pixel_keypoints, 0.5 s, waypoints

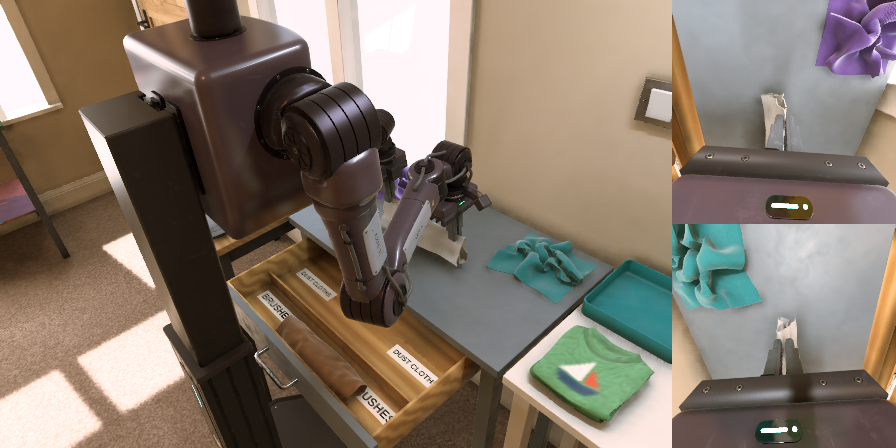R 273 23 1120, 20 73 65, -76 53 -36, 5. L 140 -72 1268, 20 73 65, 76 -53 36, 3. Base. Camera 1613, -10 -80 -59

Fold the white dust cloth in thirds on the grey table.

R615452499622507500612519498 L545401499556453501547461498 B500500500
